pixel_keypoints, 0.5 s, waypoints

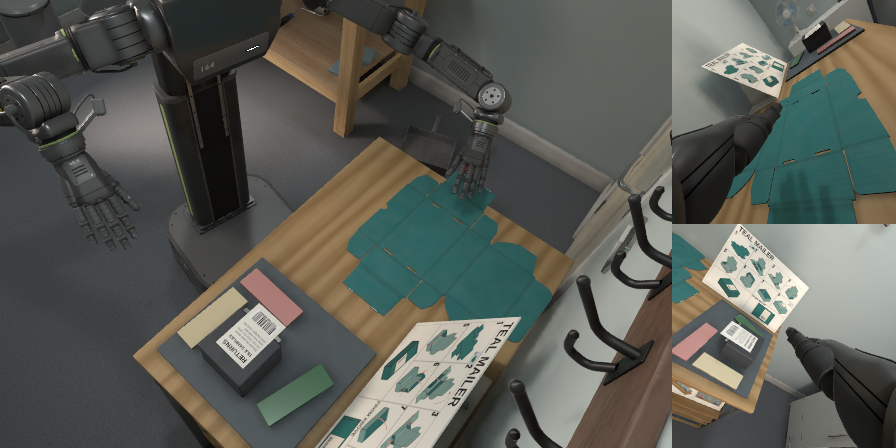R -377 -22 861, -7 56 83, 62 67 -40, 24, tips 46 87 62, 22 119 84, 4 129 85, -15 121 82, -34 103 71. L 308 -116 1284, -18 67 72, 27 -68 69, 23, tips 47 -87 62, 22 -118 85, 3 -129 85, -14 -120 85, -33 -101 74. Base. Camera 1868, 7 -56 -83

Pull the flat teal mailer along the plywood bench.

R251410500268465501280495499i501503496m500499501r500500500l501501500 L641364526627412526625430522t500500501i501498498r500497497l500499498 B500500500
